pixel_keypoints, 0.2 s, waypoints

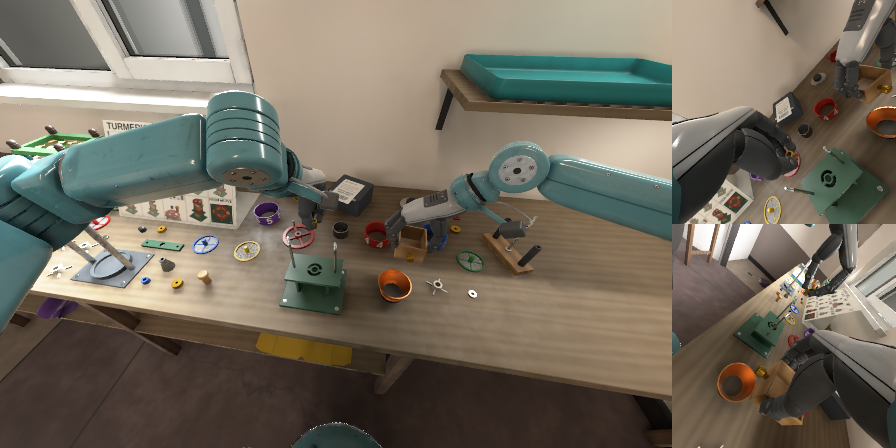R 160 43 477, 0 70 71, -96 -19 18, 56, tips 16 9 125, 21 80 125, 4 81 125. L -44 -7 422, 0 71 71, -28 68 -68, 5, tips 15 -37 124, 24 -58 125, 7 -56 125. Base. Head 0 45. Camera 522, 0 -71 -71

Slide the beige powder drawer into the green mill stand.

R590463498589533502560524496t500508500i500496499m500497499 L470407499473499504477488494t501492497i499506498m500503499 B496494543
